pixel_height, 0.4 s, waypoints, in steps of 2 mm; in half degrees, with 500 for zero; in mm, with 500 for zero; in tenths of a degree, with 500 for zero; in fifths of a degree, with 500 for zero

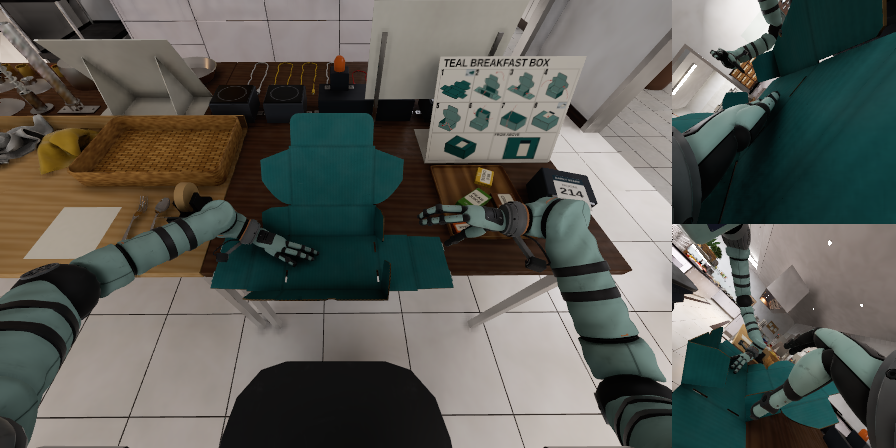R 203 416 272, -69 72 9, -71 -70 10, 81, tips 14 -10 103, 18 89 104, 3 90 105. L -129 607 307, 34 94 -6, -92 34 17, 24, tips 46 -87 63, 22 -120 82, 3 -128 86. Base. Head 0 47. Camera 1350, 0 82 57, 100 0 0

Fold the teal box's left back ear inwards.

R410229467498494473500t500500500i500500500m500500500 L282255388493491513484t500500500i499503503m504525518 B500500500
